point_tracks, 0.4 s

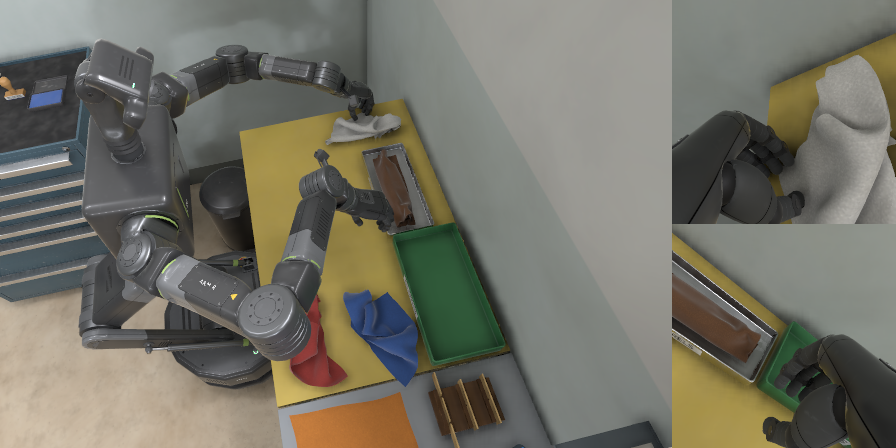R 80 -11 1057, 6 52 85, 97 -23 7, 30, tips 15 24 125, 21 69 125, 4 69 125, -12 69 122, -28 71 109. L 80 -353 1402, 6 52 85, -81 52 -26, 26, tips 15 -26 124, 21 -67 125, 4 -67 125, -12 -68 122, -28 -70 109. Base. Camera 1037, -6 -51 -86
0: (368.7, 189.6, 0.955)
1: (358.2, 220.8, 1.055)
2: (378.1, 216.2, 1.059)
3: (0.015, 0.024, 0.125)
4: (0.021, 0.069, 0.125)
5: (0.004, 0.069, 0.125)
6: (-0.012, 0.069, 0.122)
7: (-0.028, 0.071, 0.109)
10: (359.2, 83.6, 1.299)
11: (354.1, 116.4, 1.396)
12: (365.5, 109.9, 1.408)
13: (0.015, -0.026, 0.124)
14: (0.021, -0.067, 0.125)
15: (0.004, -0.067, 0.125)
16: (-0.012, -0.068, 0.122)
17: (-0.028, -0.070, 0.109)
base: (0.000, 0.000, 0.000)

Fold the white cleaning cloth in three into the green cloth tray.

0: (368.8, 189.6, 0.955)
1: (358.4, 220.8, 1.055)
2: (378.2, 216.2, 1.059)
10: (359.3, 84.5, 1.302)
11: (355.3, 116.5, 1.400)
12: (364.1, 111.5, 1.409)
13: (0.015, -0.031, 0.124)
14: (0.021, -0.062, 0.125)
15: (0.004, -0.062, 0.125)
16: (-0.012, -0.061, 0.122)
17: (-0.028, -0.064, 0.109)
